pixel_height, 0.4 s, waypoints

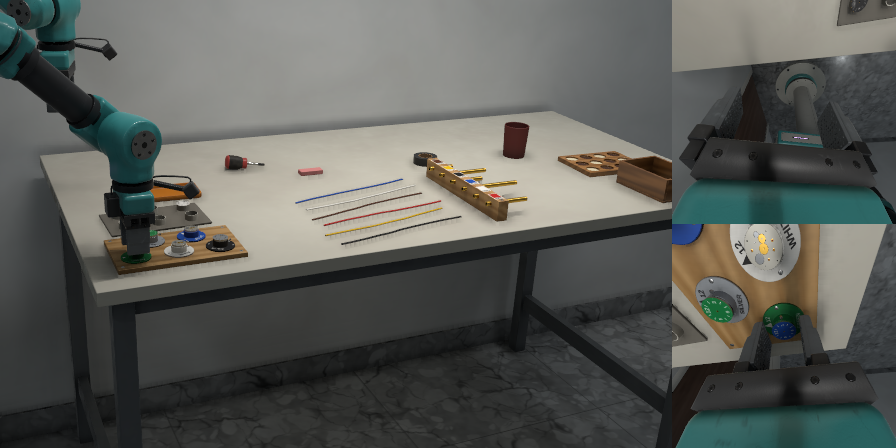R -333 634 1447, -1 100 -1, 41 0 -91, 38. L -536 460 1749, 0 100 0, 13 0 -99, 94. Camera 674, 1 38 93, 100 -4 0

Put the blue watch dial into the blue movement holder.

R134242038500500500500
